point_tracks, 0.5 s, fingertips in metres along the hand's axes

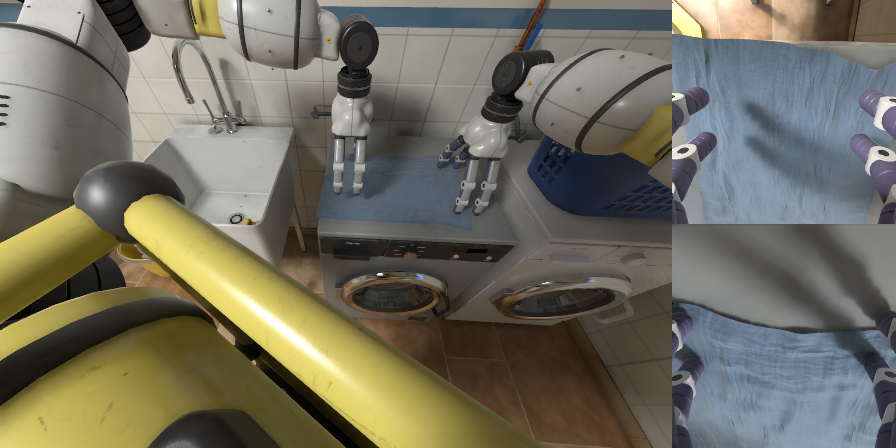R 425 -139 781, -1 62 78, -6 78 -62, 202, tips 31 -116 235, 29 117 234, -29 115 235, -29 -116 234. L 41 -186 752, -1 63 78, 6 -78 63, 170, tips 29 98 235, 29 -98 235, -29 -98 235, -29 98 235. Camera 1396, 0 -63 -78
0: (473.9, 153.2, 0.688)
1: (448.7, 163.5, 0.850)
2: (466.8, 206.4, 0.712)
3 thumb: (0.031, -0.116, 0.235)
4 index: (0.029, 0.117, 0.234)
5 middle: (-0.029, 0.115, 0.235)
6 ring: (-0.029, -0.116, 0.234)
10: (349.6, 134.0, 0.659)
11: (347.9, 151.2, 0.812)
12: (346.6, 186.6, 0.693)
13 thumb: (0.029, 0.098, 0.235)
14 index: (0.029, -0.098, 0.235)
15 middle: (-0.029, -0.098, 0.235)
16 ring: (-0.029, 0.098, 0.235)

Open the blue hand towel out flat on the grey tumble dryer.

0: (478.4, 145.5, 0.666)
1: (452.2, 157.6, 0.829)
2: (471.0, 200.6, 0.691)
3 thumb: (0.030, -0.116, 0.235)
4 index: (0.029, 0.117, 0.235)
5 middle: (-0.029, 0.116, 0.235)
6 ring: (-0.029, -0.117, 0.234)
10: (349.6, 134.0, 0.659)
11: (347.9, 151.1, 0.812)
12: (346.6, 186.5, 0.693)
15 middle: (-0.029, -0.098, 0.234)
